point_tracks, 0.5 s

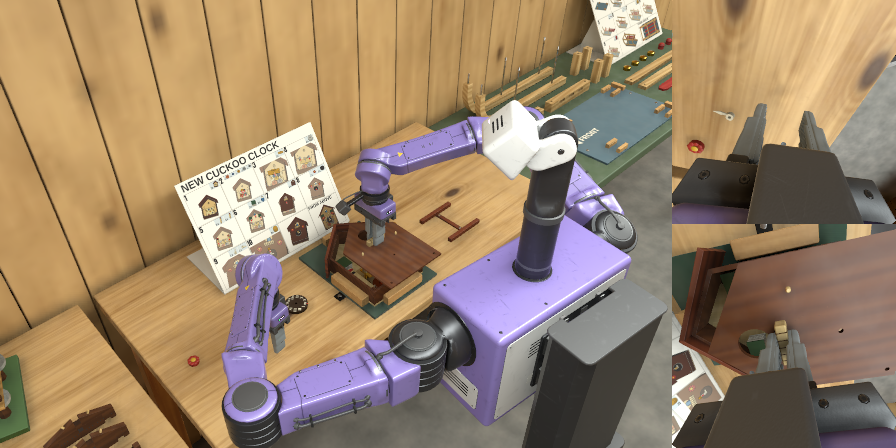R 97 32 1590, 5 77 64, 66 46 -60, 11. L -145 259 1441, 5 76 65, 76 39 -52, 40. Base. Camera 2031, -5 -77 -64
0: (373.9, 197.6, 1.513)
1: (370.0, 233.2, 1.600)
2: (378.8, 239.2, 1.581)
10: (263.3, 302.5, 1.364)
11: (279.8, 345.8, 1.426)
12: (260.5, 332.8, 1.457)
base: (0.000, 0.000, 0.000)

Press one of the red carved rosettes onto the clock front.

0: (373.8, 197.4, 1.513)
1: (371.5, 234.1, 1.596)
2: (377.3, 238.0, 1.584)
10: (229.0, 343.8, 1.308)
11: (247.6, 387.0, 1.370)
12: (227.7, 373.1, 1.400)
